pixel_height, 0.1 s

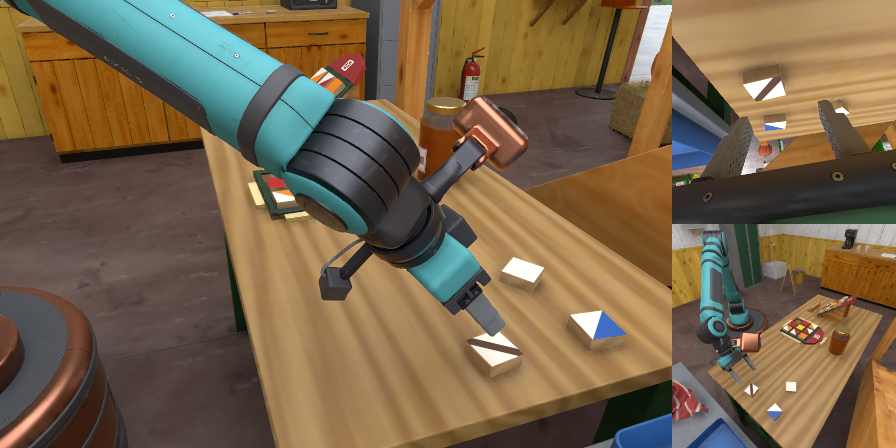R 138 326 415, 56 78 26, -41 0 91, 67. Camera 404, 0 49 87, 100 0 0

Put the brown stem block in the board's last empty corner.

R475321066500500500500
